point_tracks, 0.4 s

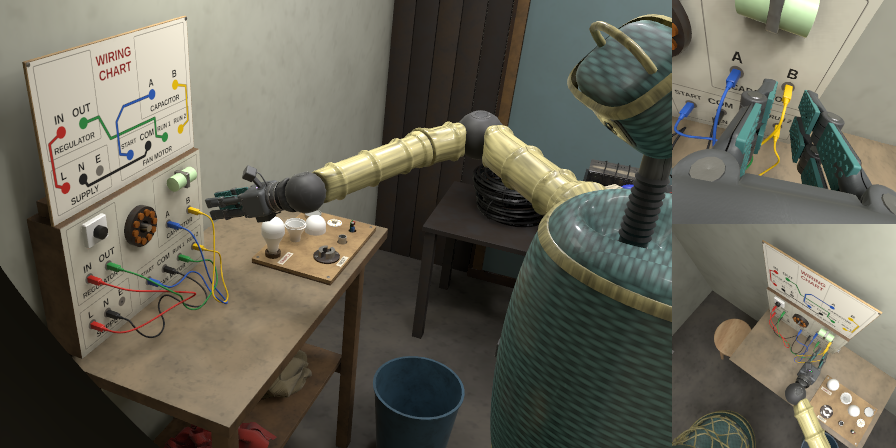R -264 -43 1523, -87 10 49, 41 -43 81, 26. Camera 907, 5 -88 -48
0: (262.1, 197.9, 1.464)
1: (213.7, 208.3, 1.504)
2: (224.7, 200.1, 1.542)

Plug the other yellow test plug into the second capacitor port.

0: (299.3, 197.4, 1.397)
1: (240.8, 217.9, 1.400)
2: (258.7, 197.8, 1.485)
